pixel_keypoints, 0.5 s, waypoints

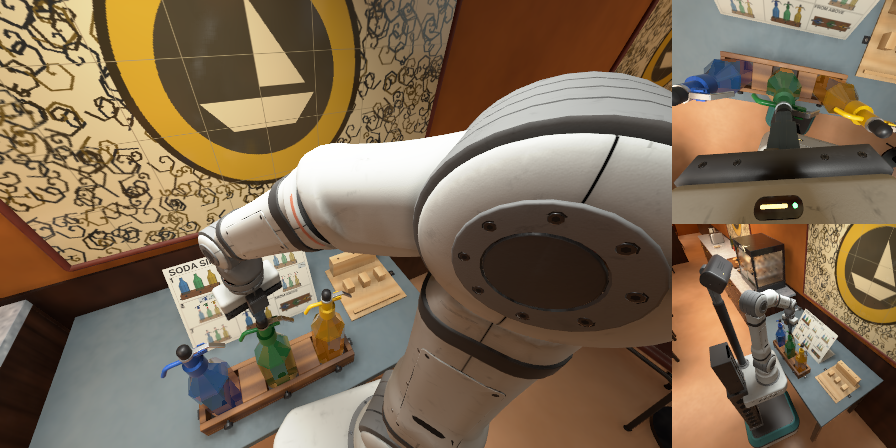R -164 192 528, -1 75 66, 77 -42 49, 0. Base. Camera 1578, 0 -76 -65

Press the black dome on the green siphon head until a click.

R410582496410645478434622511 B500500500
